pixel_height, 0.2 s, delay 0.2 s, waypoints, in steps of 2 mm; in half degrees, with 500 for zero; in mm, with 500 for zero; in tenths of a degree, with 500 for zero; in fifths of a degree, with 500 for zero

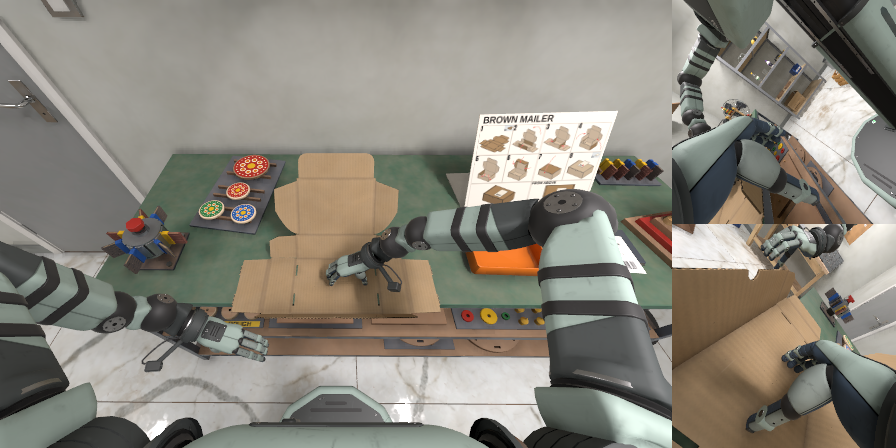R 32 656 312, -3 100 -1, -100 -3 1, 78, tips 14 -9 104, 17 83 106, 4 81 104, -10 84 102. L -203 638 131, 32 94 -7, -93 33 19, 78, tips 13 6 105, 18 -85 106, 4 -85 106, -10 -85 102. Base. Head 0 52. Camera 1469, 0 79 61, 100 0 0

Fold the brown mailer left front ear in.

R348284399499500500484t499505501i500499500m500501501r500500500 L247317417501483517475t500482502i499509501m500505500r500500500 B501500500 E500499
